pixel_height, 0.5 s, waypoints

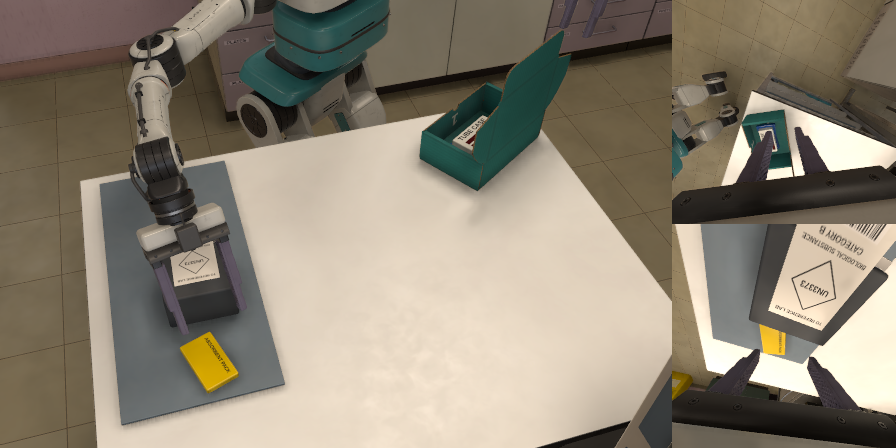R -201 937 685, 26 84 -47, 87 0 48, 87. L 478 780 1273, -17 97 -19, 74 0 -67, 40. Base. Camera 1030, 0 73 68, 100 0 0

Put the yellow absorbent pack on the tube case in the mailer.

R207355029497510498500 L576026250500500500500 B500500500
